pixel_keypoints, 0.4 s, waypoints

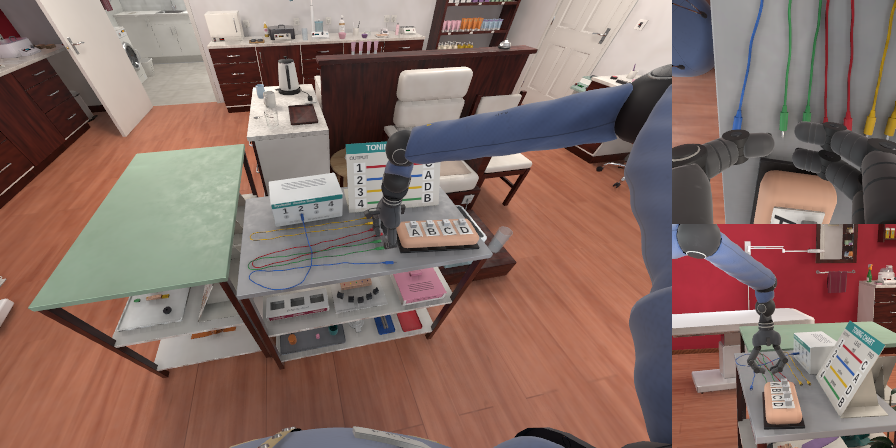R 169 52 903, 0 68 74, -19 -72 66, 19, tips 0 -21 158, 15 20 160, -15 20 160. Base. Camera 745, 0 -70 -71

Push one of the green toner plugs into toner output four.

R546506534542541539539529535t500500501i500500500m500500499 B500500499
